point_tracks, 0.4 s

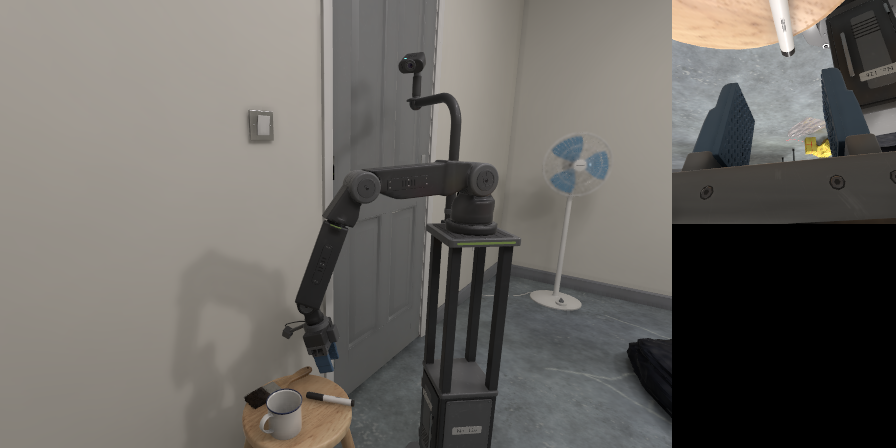R -20 368 969, 30 95 13, 23 -20 95, 50. Camera 1148, 0 -97 -22
0: (314.0, 319.4, 0.953)
1: (324.2, 367.8, 0.936)
2: (330.8, 353.1, 1.002)

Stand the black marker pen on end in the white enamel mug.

0: (314.6, 333.1, 0.956)
1: (324.7, 381.5, 0.940)
2: (331.7, 365.6, 1.006)
